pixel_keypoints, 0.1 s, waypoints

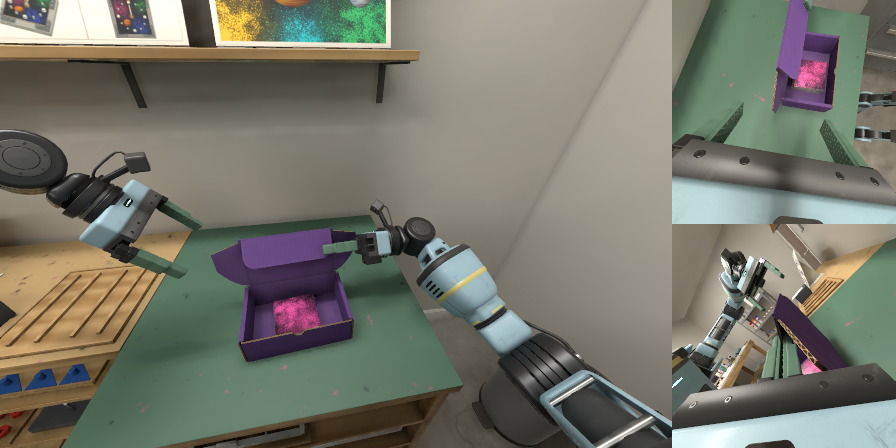R -17 54 499, -98 12 -19, -18 6 98, 2. L -272 39 419, 55 54 64, 21 66 -73, 107. Base. Head -12 34. Camera 486, 0 -83 -56

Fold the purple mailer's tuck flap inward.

R544527489492538498490539485 L274473505341572504360497504 B500500500 E505500
